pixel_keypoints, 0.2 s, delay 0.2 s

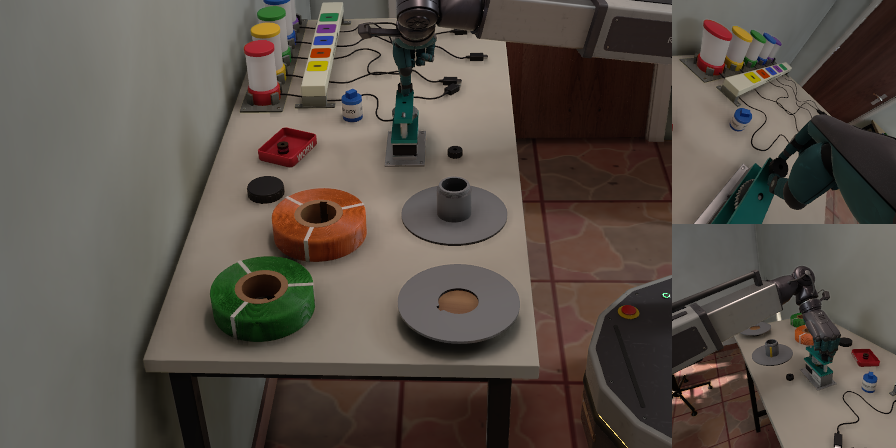R 125 -253 1825, 5 82 57, -1 -57 82, 4, tips 16 29 122, 16 63 122, 7 32 71, -8 28 66, -17 31 56. Base. Camera 954, -6 -82 -57

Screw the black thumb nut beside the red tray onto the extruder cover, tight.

R566197500566295499569284501t500499500i500502500m500500500r500500500l501499501 B500500500
